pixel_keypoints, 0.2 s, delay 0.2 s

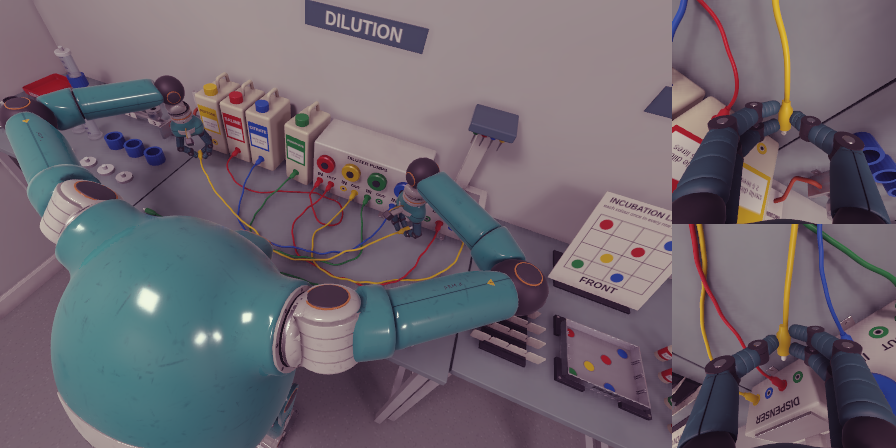R 193 14 919, 0 54 84, -49 -74 47, 9, tips 0 -14 144, 12 13 146, -12 12 146. L -439 -229 1051, -2 51 86, -96 24 -16, 8, tips 0 14 144, 12 -12 146, -12 -11 146. Base. Camera 784, 8 -64 -76

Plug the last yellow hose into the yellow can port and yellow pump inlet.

R537445540534483544528477535t500520490i500484493m500483492 L345343520360386520366387514t500473485i500525487m500523489
